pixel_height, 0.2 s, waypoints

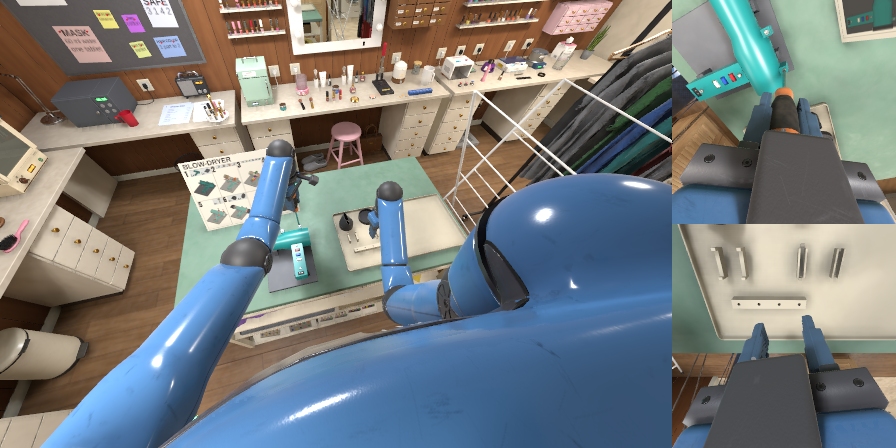R 163 739 457, 0 100 0, 91 0 42, 42. L -155 635 514, 0 100 0, 32 0 95, 30. Base. Camera 860, 0 83 56, 100 0 0

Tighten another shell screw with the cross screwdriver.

R377231122 L293203225500446500470 B500500500
